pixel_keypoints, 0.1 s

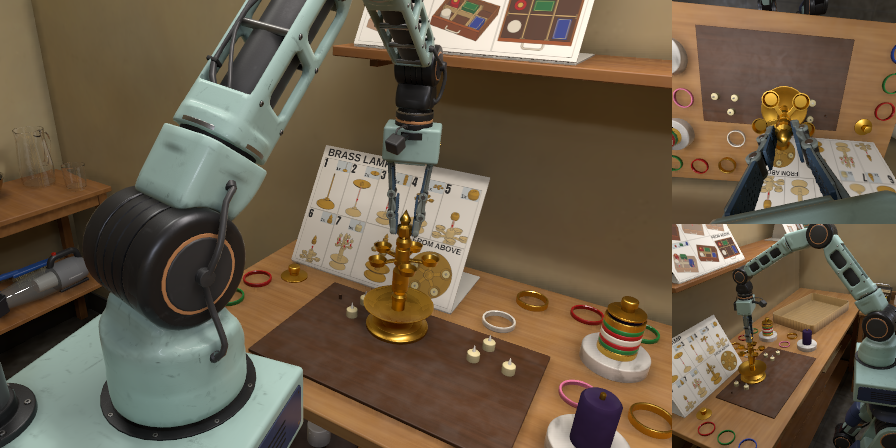R 128 -3 971, -3 92 40, -98 -11 19, 27. Base. Camera 624, 2 -91 -41

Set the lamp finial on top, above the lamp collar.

R573403501575499495559492506 B500500500
